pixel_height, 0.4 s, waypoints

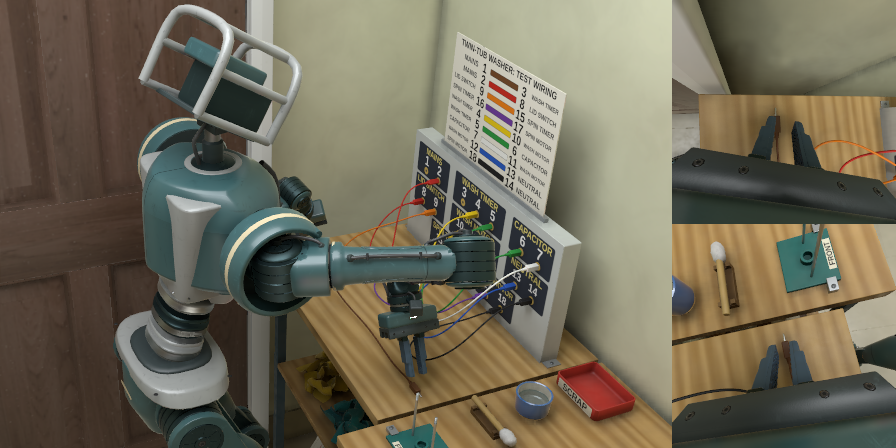R 211 1097 1366, 20 87 -45, -91 0 -41, 17. L -19 1096 1870, 15 83 53, 96 -26 13, 24. Base. Camera 1149, 2 49 87, 100 -5 0

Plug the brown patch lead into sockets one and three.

R413382017500501500500 L306246018 B500500500
